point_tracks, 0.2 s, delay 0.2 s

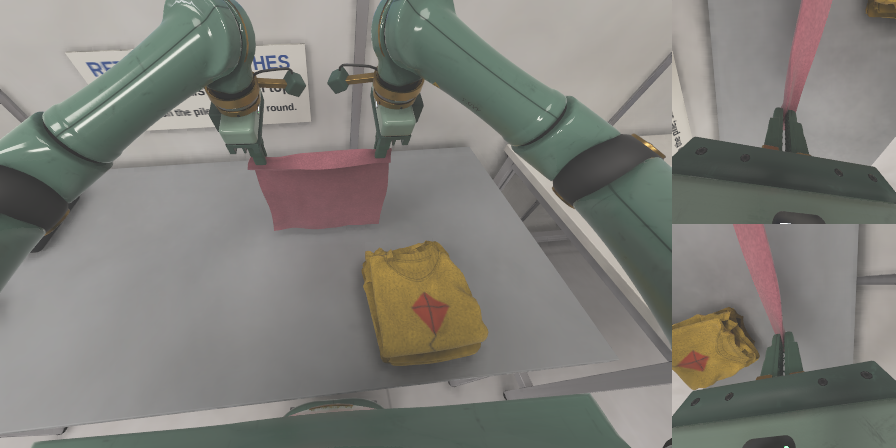R 85 -143 485, -1 40 92, -7 -91 40, 4. L -143 -128 476, -2 40 92, 6 91 -40, 6. Base. Head -4 52. Camera 585, 0 -62 -79
0: (393.3, 94.0, 0.375)
1: (380.2, 153.4, 0.480)
2: (378.5, 143.3, 0.490)
10: (237.7, 101.0, 0.366)
11: (258.5, 160.3, 0.471)
12: (259.3, 149.3, 0.481)
base: (0.000, 0.000, 0.000)
head: (-0.070, 0.907)

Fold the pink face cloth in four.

0: (392.9, 94.0, 0.375)
1: (379.9, 152.8, 0.480)
2: (378.4, 143.8, 0.489)
10: (237.1, 101.1, 0.366)
11: (258.1, 160.8, 0.470)
12: (258.9, 149.0, 0.481)
base: (-0.001, 0.113, -0.001)
